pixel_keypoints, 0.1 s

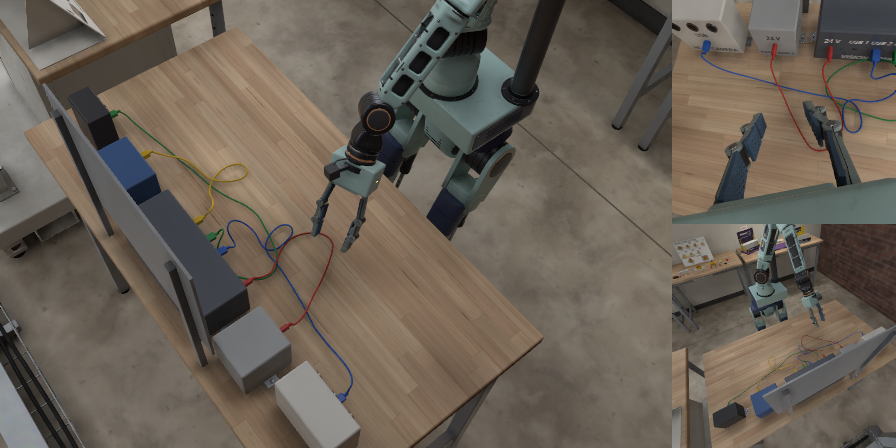R -7 21 1501, -30 82 49, -86 -45 24, 60. Base. Camera 1451, 3 -53 -85

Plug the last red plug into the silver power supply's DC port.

R512441500511527500479501500 B500500500
